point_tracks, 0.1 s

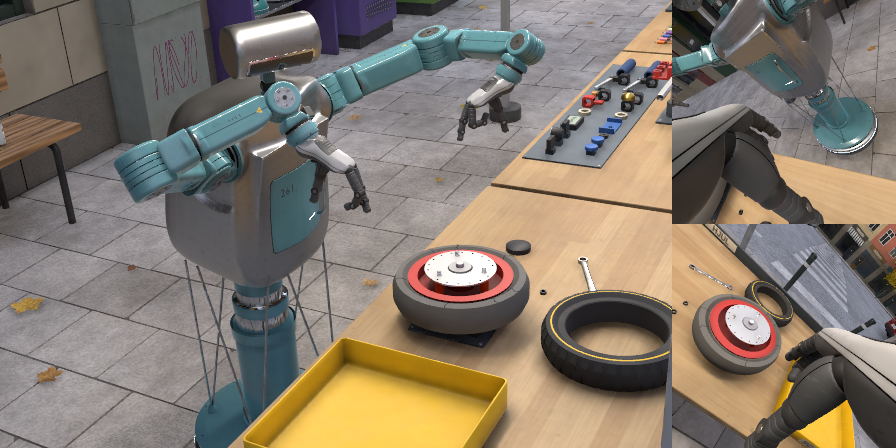R 7 -41 1801, 8 89 44, 84 18 -51, 86, tips 15 -12 123, 18 105 124, 4 72 117. L 352 -220 2247, 8 90 44, 95 -20 25, 72, tips 15 12 123, 15 -105 123, 7 -44 74. Base. Camera 1020, -8 -90 -44
0: (333.7, 143.4, 1.748)
1: (315.6, 197.0, 1.828)
2: (362.2, 206.2, 1.774)
3: (0.015, -0.012, 0.123)
4: (0.018, 0.105, 0.124)
5: (0.004, 0.072, 0.117)
10: (481.3, 83.1, 2.194)
11: (498.9, 127.9, 2.258)
12: (464.2, 134.6, 2.235)
13: (0.015, 0.012, 0.123)
14: (0.015, -0.105, 0.123)
15: (0.007, -0.044, 0.074)
base: (0.000, 0.000, 0.000)

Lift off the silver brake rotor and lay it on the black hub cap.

0: (333.6, 143.4, 1.748)
1: (318.8, 197.7, 1.824)
2: (358.7, 205.6, 1.778)
4: (0.016, 0.106, 0.124)
5: (0.006, 0.043, 0.078)
14: (0.015, -0.105, 0.124)
